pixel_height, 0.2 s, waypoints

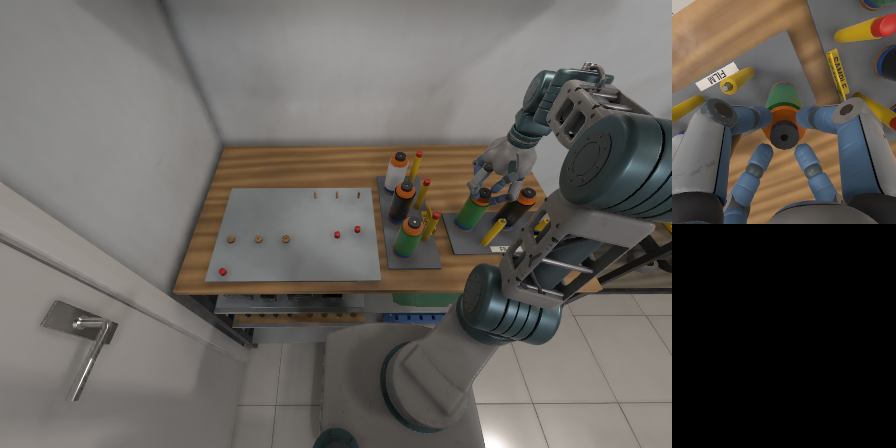R 395 521 470, 0 100 0, -34 0 94, 42, tips 0 -30 158, 31 0 157, 0 30 157, -31 0 158. Base. Head 2 55. Camera 686, 0 82 57, 100 0 0

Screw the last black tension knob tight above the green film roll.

R485190166500445500501t500501499i500500500m500500500r500500500 B500500500
